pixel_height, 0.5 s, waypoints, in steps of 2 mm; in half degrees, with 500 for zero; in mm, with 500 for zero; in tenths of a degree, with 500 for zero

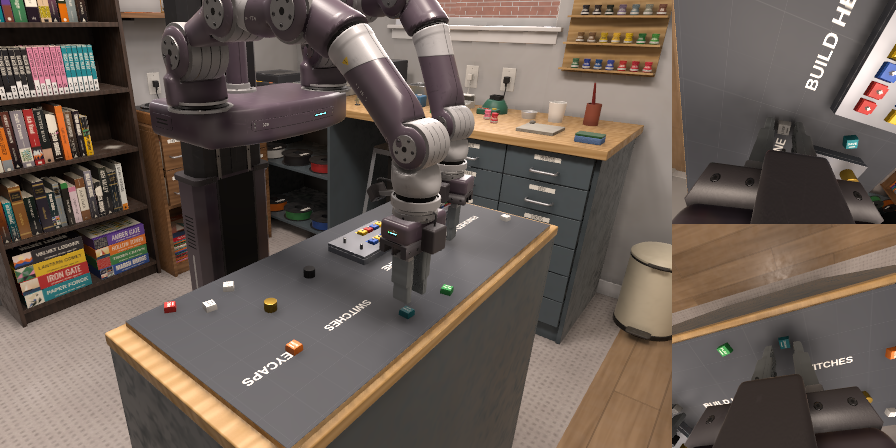R 115 379 634, 1 100 -1, -71 0 -70, 27. L 225 407 913, 1 100 0, -83 1 55, 27. Base. Camera 1283, 0 40 92, 100 -1 0

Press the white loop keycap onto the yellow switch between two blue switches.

R409287452 L441233435500500500500 B500500500
